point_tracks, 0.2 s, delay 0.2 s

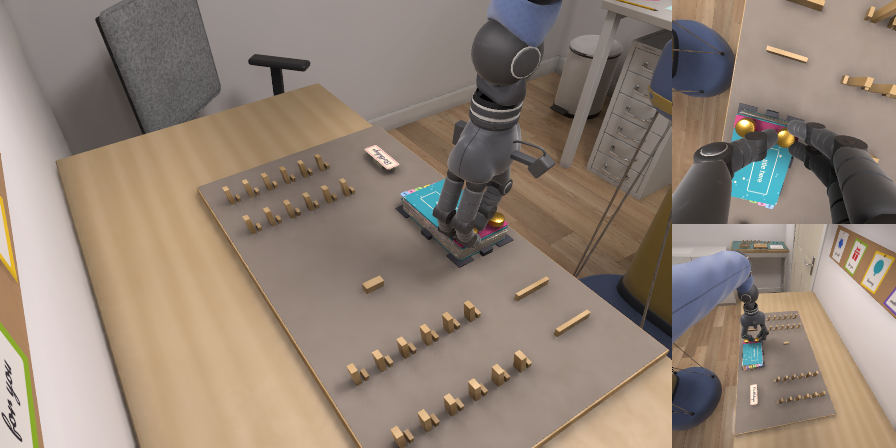R 199 2 735, 3 74 67, -74 47 -49, 12, tips 0 -19 176, 15 14 177, -15 17 178. Base. Camera 571, -3 -74 -67
0: (484.3, 156.3, 0.655)
1: (477.1, 219.4, 0.743)
2: (463.7, 229.7, 0.728)
3: (0.000, -0.019, 0.176)
4: (0.015, 0.014, 0.177)
5: (-0.015, 0.017, 0.178)
base: (0.000, 0.000, 0.000)

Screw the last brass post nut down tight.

0: (484.0, 156.1, 0.656)
1: (477.1, 219.6, 0.743)
2: (463.3, 229.2, 0.728)
3: (0.000, -0.020, 0.176)
4: (0.015, 0.015, 0.177)
5: (-0.015, 0.018, 0.178)
